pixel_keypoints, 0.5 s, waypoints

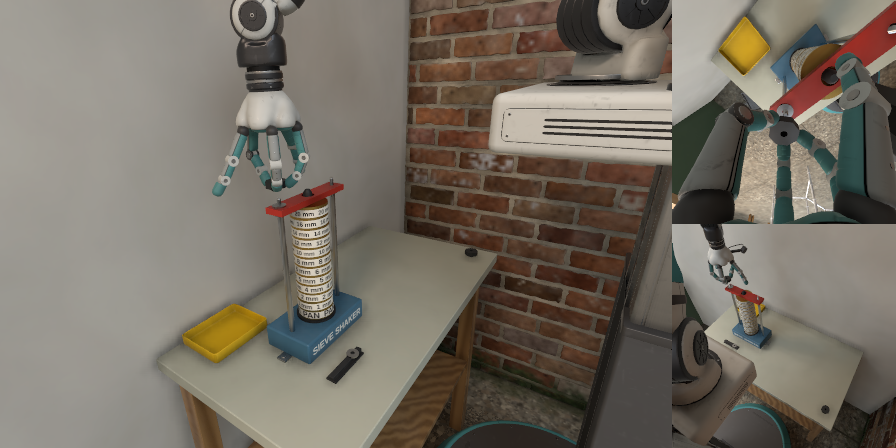R -107 -77 661, 5 93 37, 76 21 -62, 30, tips 0 -23 146, 90 -29 145, 14 19 146, -14 18 146, -96 -32 143. Base. Camera 543, -4 -93 -37

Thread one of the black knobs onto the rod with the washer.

R432337512430440496449440529t500513494i500499500m492491495r508489494l497499498 B499500500
